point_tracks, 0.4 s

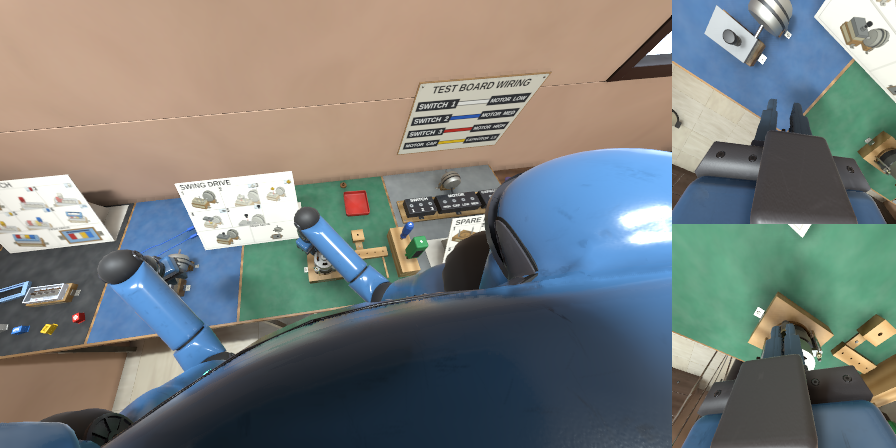R -87 98 850, -1 50 87, 61 -69 40, 8. L -494 166 699, -12 33 94, 82 -50 28, 22. Base. Camera 1740, 0 -49 -87
0: (309.1, 234.4, 0.746)
1: (309.6, 251.5, 0.844)
2: (314.3, 246.1, 0.855)
10: (152.0, 271.5, 0.586)
11: (183.4, 272.5, 0.704)
12: (169.9, 280.1, 0.693)
base: (0.000, 0.000, 0.000)

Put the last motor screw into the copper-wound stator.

0: (309.4, 235.0, 0.749)
1: (310.5, 251.2, 0.849)
2: (313.9, 247.3, 0.857)
10: (152.0, 271.5, 0.586)
11: (183.5, 272.5, 0.704)
12: (169.9, 280.0, 0.693)
